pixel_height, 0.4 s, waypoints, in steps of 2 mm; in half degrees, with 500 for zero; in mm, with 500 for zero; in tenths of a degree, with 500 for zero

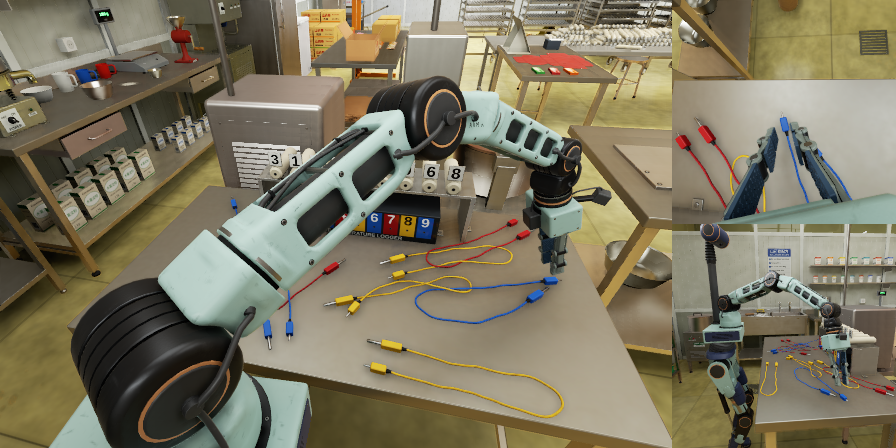R 473 541 562, 34 94 2, 6 0 -100, 25. Base. Camera 1465, -2 60 80, 100 3 0

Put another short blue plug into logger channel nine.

R554260462500501500500 B500500500
